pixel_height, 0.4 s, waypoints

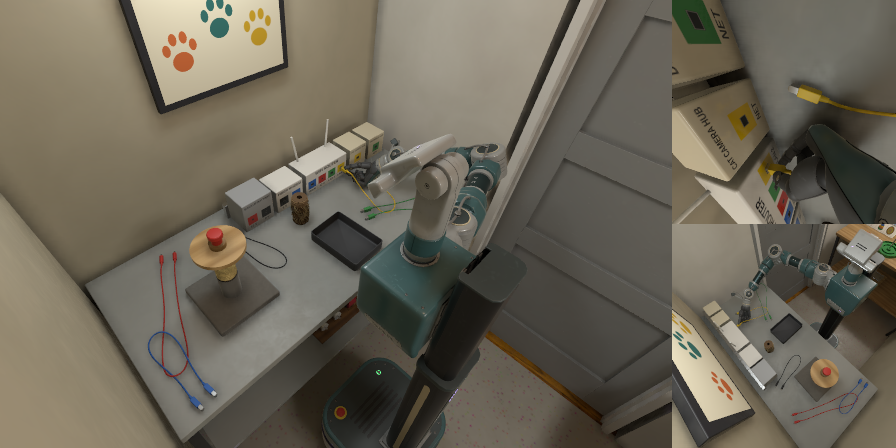R 66 916 1158, -98 3 18, 5 99 12, 0, tips 16 37 124, 16 58 125, 6 45 62, -10 43 56, -22 42 51. Base. Camera 961, 2 73 69, 100 -2 0

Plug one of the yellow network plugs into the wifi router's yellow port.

R347168045502523502500t505539478i508462477m500500500r500500499l500500500 B500500500
